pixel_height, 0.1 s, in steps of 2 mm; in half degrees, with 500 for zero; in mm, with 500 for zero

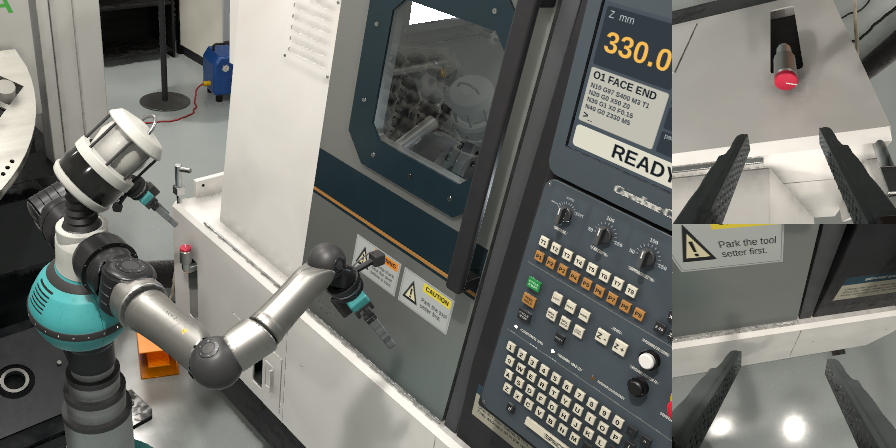R 162 943 1207, 52 82 23, 41 -1 -91, 80. L -424 1201 2026, 53 78 32, -53 1 85, 66. Camera 1965, 4 50 86, 100 -8 0

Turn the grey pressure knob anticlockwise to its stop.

R377335502 L169222373
